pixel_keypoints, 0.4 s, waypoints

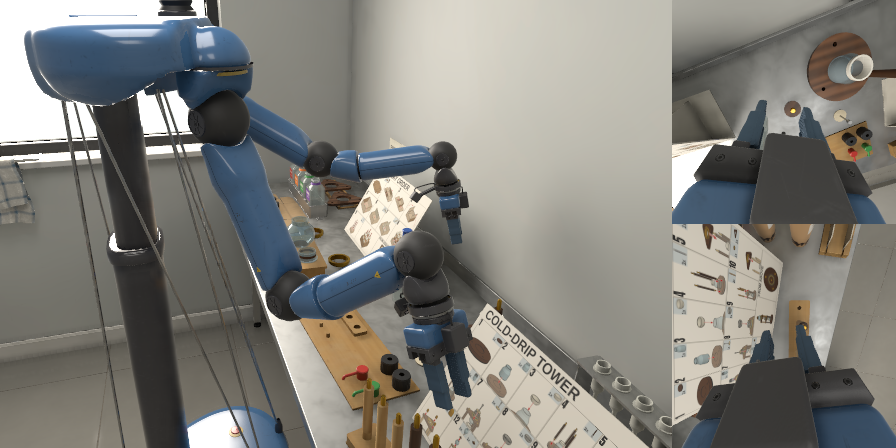R 180 263 792, 25 97 7, -79 24 -56, 34. L 326 30 1388, 24 92 32, -21 37 -90, 48. Base. Camera 824, 1 -92 -40

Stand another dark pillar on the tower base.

R586668484612770484587791487 L611453500618522500618508500 B500500500
